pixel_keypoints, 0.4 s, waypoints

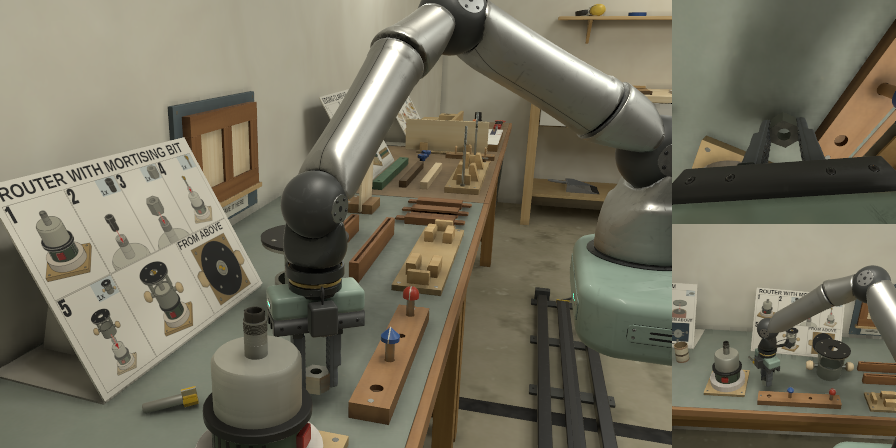R -25 191 784, 0 96 29, 96 -8 26, 30. Camera 440, 0 -96 -29

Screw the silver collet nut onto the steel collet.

R468523432459675427480659444
